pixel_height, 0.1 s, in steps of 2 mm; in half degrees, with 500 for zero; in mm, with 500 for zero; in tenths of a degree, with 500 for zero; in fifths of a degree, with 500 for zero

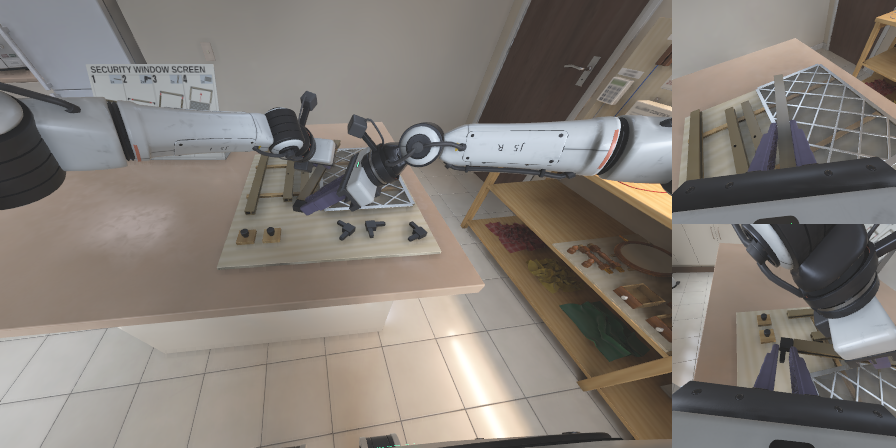R -58 324 385, -74 64 19, 25 0 97, 20. L -38 325 567, 20 64 74, 97 0 -26, 23. Base. Head -5 45. Camera 1315, 0 71 71, 100 0 0

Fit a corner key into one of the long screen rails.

R311202498500501500500 L321162495500500500477 B500500500 E501500
